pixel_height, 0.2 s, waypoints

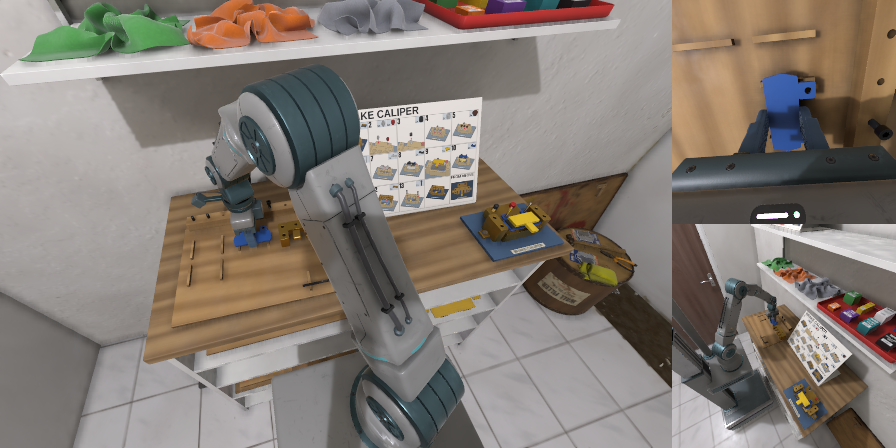R -223 578 466, 0 100 0, -23 0 97, 35. Base. Head -15 49. Camera 610, 0 75 66, 100 0 0

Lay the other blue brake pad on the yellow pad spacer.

R252232045500500500465 B500500500 E501500
